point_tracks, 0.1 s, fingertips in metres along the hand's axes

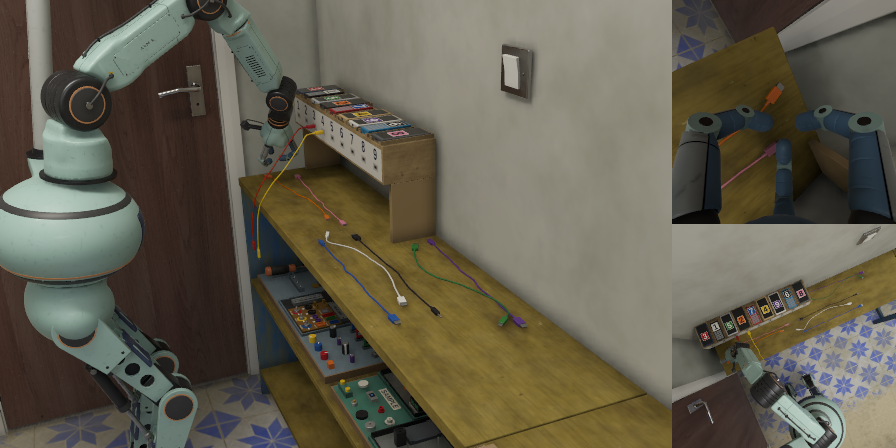R -180 -189 2202, -14 61 78, 57 -60 57, 26, tips 0 -21 133, 19 11 133, -18 11 133. Base. Camera 1460, -5 -93 -37
0: (276.4, 128.4, 2.108)
1: (268.0, 162.0, 2.189)
2: (277.8, 153.2, 2.215)
3 thumb: (0.000, -0.021, 0.133)
4 index: (0.019, 0.011, 0.133)
5 middle: (-0.018, 0.011, 0.133)
base: (0.000, 0.000, 0.000)

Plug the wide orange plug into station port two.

0: (277.9, 131.7, 2.117)
1: (267.4, 165.4, 2.194)
2: (276.7, 156.8, 2.223)
4 index: (0.018, 0.010, 0.133)
